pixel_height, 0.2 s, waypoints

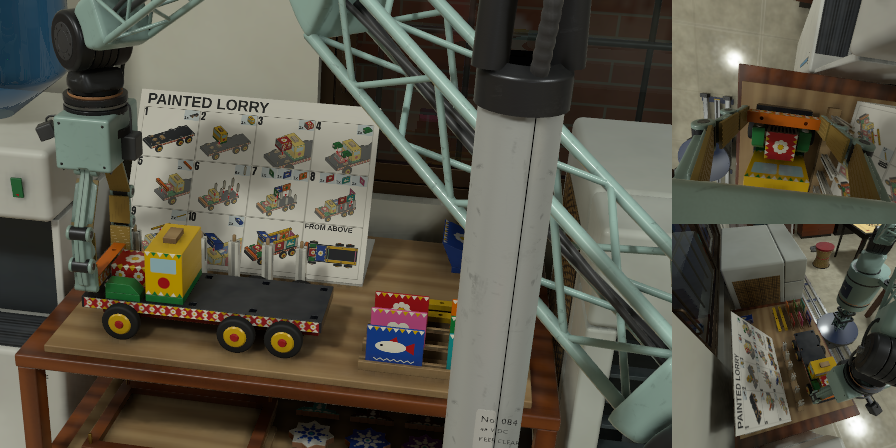R -321 653 1338, 0 100 0, 15 0 99, 131. Camera 756, 2 40 92, 100 -4 0

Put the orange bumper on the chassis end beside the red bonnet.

R104265093500500500492
